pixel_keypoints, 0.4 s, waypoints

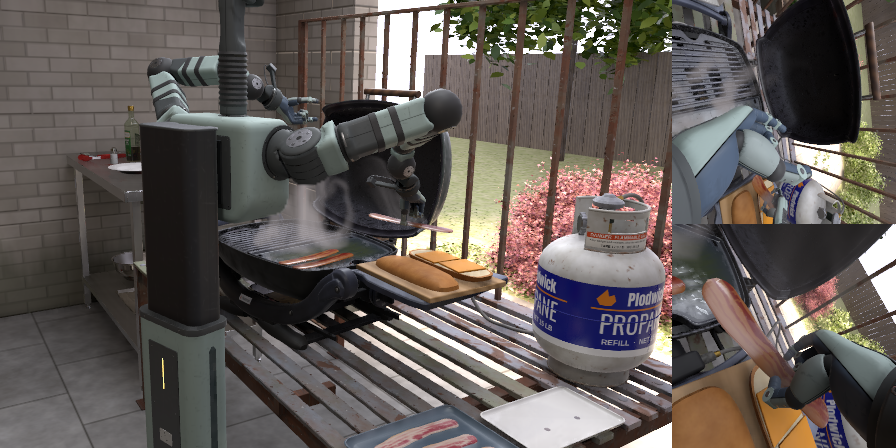R 199 3 1720, -3 97 24, 51 -19 84, 17, tips 14 18 91, 14 59 91, 5 38 54, -9 36 48. L -63 -329 1835, 100 0 6, 5 -59 -80, 39, tips 12 -4 104, 13 -74 105, 6 -37 62, -8 -34 55. Base. Camera 772, 2 -97 -24

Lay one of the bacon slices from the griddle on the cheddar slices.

R607440473602508478606506469t500503498i501495499m500500500r500500500 L436329500478318500477341500t500500500i500500500m500500499r500500500 B500500500
